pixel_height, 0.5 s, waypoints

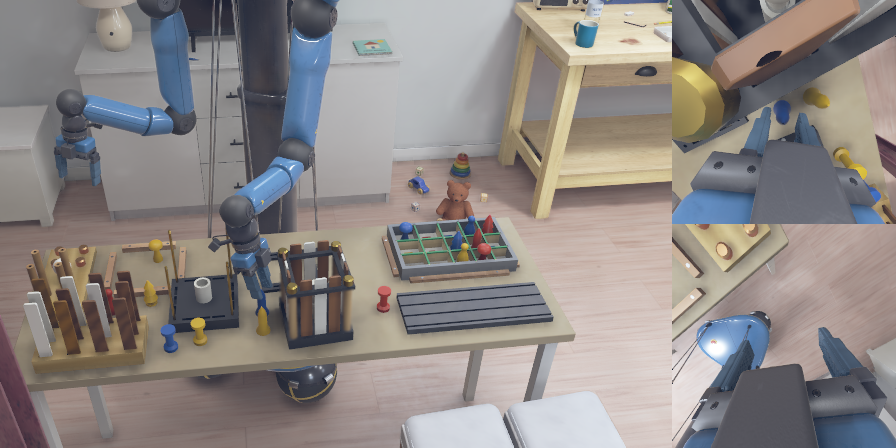R -712 1065 1664, -9 99 -6, -96 -7 28, 94. L -168 1144 1285, 22 97 -11, -44 0 -90, 37. Base. Camera 1226, 1 59 81, 100 -1 0

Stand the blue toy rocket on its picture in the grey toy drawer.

R079175162 L261296054500500500500 B500500500
